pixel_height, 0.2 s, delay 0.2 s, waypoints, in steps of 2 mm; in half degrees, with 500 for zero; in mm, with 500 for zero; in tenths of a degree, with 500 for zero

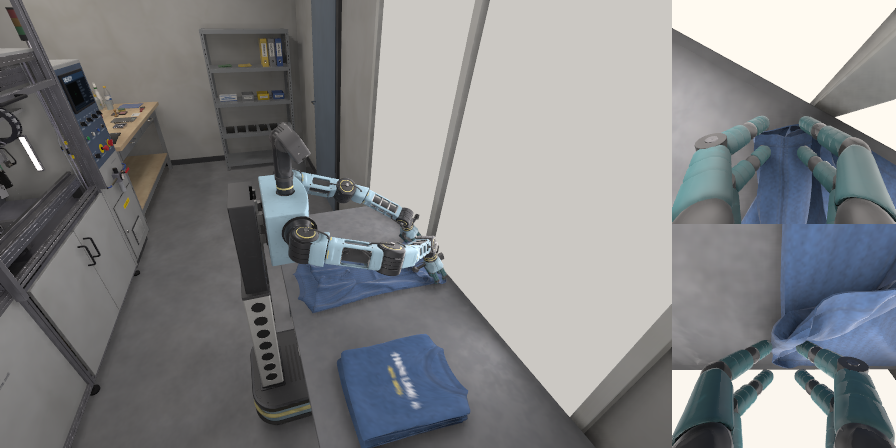R 453 947 998, 41 91 11, -28 1 96, 24, tips 19 -20 131, 19 20 131, -19 20 131, -19 -20 131. L 398 953 1275, 35 87 36, 72 0 -70, 30, tips 18 23 131, 19 -23 131, -19 -23 131, -19 23 131. Base. Camera 1810, 0 56 83, 100 -1 0

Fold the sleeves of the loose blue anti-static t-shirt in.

R436276429500501500500t500500500i500500500m500500500r500500500 L411239427500500500501t500500500i500500500m500499500r500500500 B501500500
